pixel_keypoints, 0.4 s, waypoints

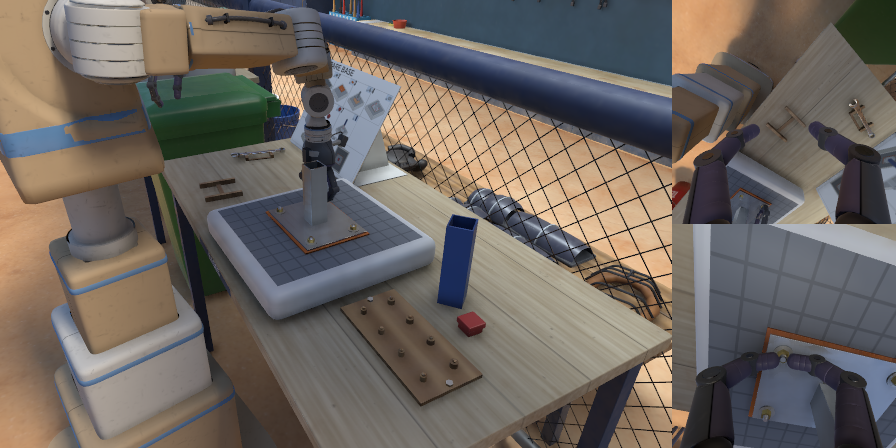R -39 -58 1147, 0 87 49, 67 36 -64, 7, tips 0 -13 131, 0 11 130. L -430 -325 1271, 1 87 49, 32 -47 82, 57, tips 0 37 146, 0 -36 146. Base. Camera 599, -1 -87 -50

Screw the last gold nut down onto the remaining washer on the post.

R482389500482459500483463501t500506497i500493496 L324238500t500500500i500500500 B500500500
